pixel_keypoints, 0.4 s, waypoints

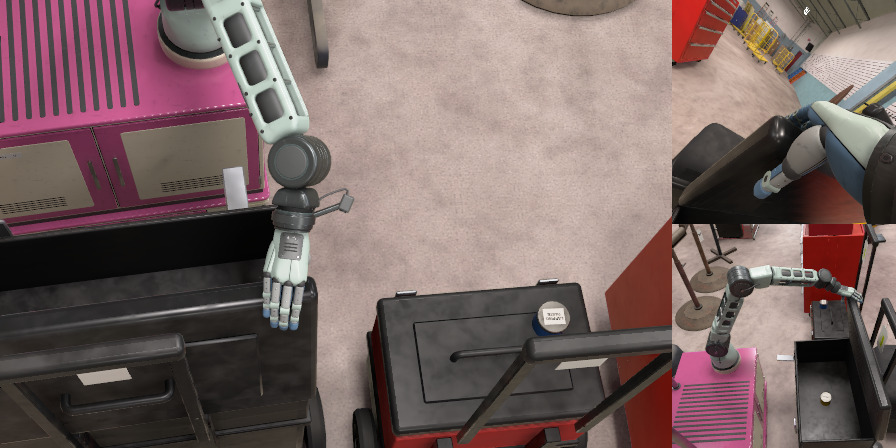R -65 116 1501, -9 72 69, -8 69 -72, 81, tips 13 -10 103, 18 89 104, 3 89 105, -11 90 102, -23 88 85. Camera 2420, 5 -41 -91

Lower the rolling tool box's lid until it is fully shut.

R455484515451543509444600513t499509501i500491501m500492500r500489500l499500500
